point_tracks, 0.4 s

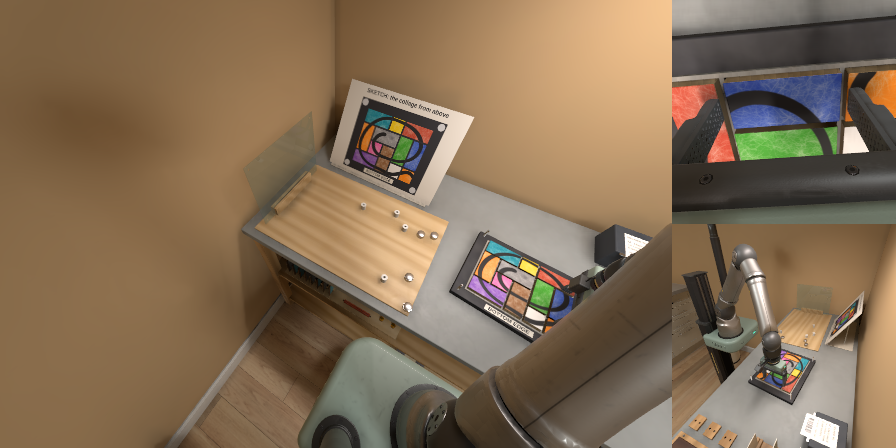R 587 209 640, 1 57 82, -60 66 -45, 99. Base. Camera 690, 0 -57 -82
0: (605.7, 288.0, 0.541)
1: (568.5, 286.7, 0.667)
2: (559.7, 324.3, 0.613)
base: (0.000, 0.000, 0.000)

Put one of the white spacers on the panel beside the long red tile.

0: (612.8, 282.6, 0.524)
1: (573.2, 282.3, 0.650)
2: (564.6, 320.6, 0.596)
